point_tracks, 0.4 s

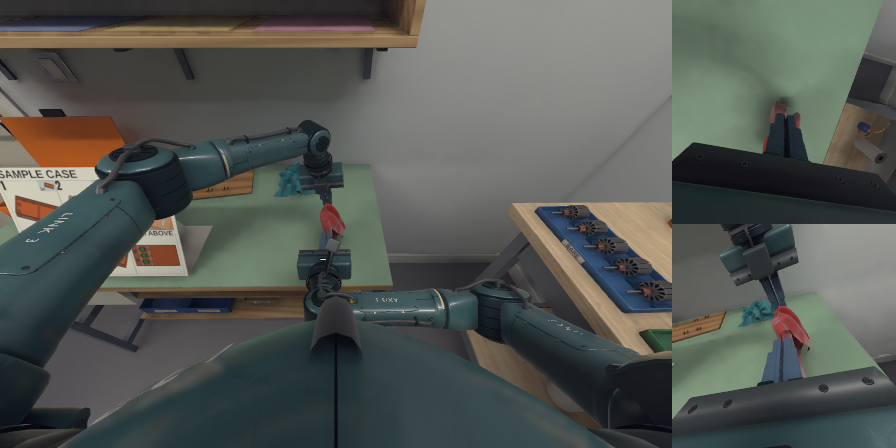R -24 34 560, 0 -55 84, 100 -2 -1, 2. L -25 -68 656, 12 56 82, 99 -6 -10, 4. Base. Head 0 48. Camera 577, 0 -67 -74
0: (323.4, 271.7, 0.460)
1: (321.2, 236.7, 0.560)
2: (329.9, 236.6, 0.560)
10: (319.0, 168.4, 0.558)
11: (330.3, 199.5, 0.654)
12: (322.3, 200.0, 0.657)
base: (0.000, 0.000, 0.000)
head: (0.000, 0.837)

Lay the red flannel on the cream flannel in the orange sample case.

0: (312.3, 273.2, 0.464)
1: (312.4, 239.6, 0.567)
2: (320.2, 239.1, 0.566)
10: (310.5, 171.8, 0.566)
11: (322.5, 201.8, 0.663)
12: (314.2, 202.3, 0.665)
head: (0.001, 0.837)
